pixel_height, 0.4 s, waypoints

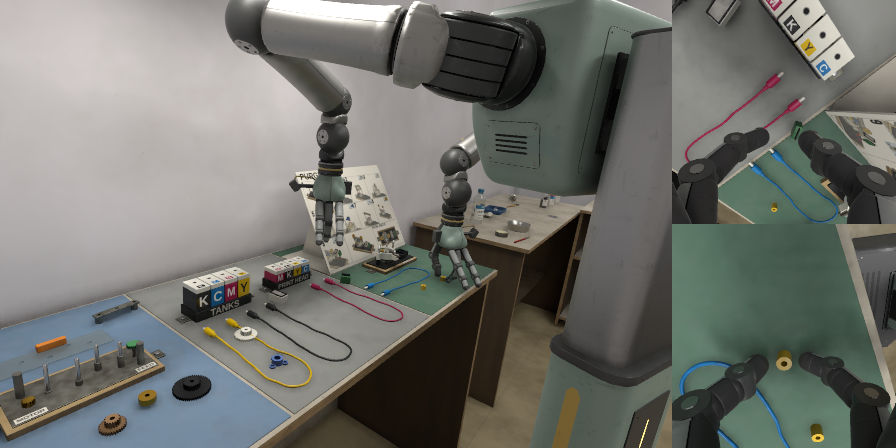R 331 407 1053, 0 100 1, 48 1 -88, 24, tips 0 -22 145, 23 102 129, 0 20 147, -23 102 129. L -5 282 958, 0 100 1, -9 -1 100, 23, tips 0 21 145, 23 -103 129, 0 -20 147, -23 -102 129. Base. Camera 427, 2 26 97, 100 -7 0

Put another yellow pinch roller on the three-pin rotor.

R443273019500500500490t500505500i500500500m500495500r500500500 L325232145500500500501t500501500i500500500m500500500r500500500 B500500500
